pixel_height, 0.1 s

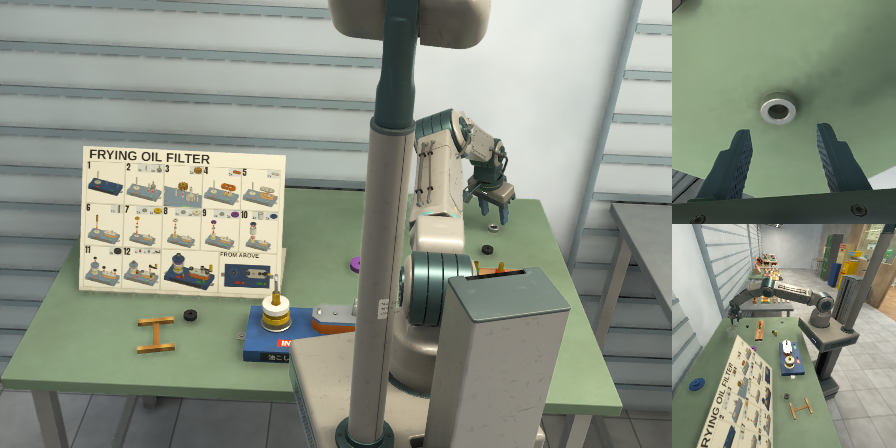R 451 1016 1659, 28 93 25, -69 1 72, 49. Base. Camera 1060, 2 54 84, 100 -4 0

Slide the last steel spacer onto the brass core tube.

R493221025 B500500500
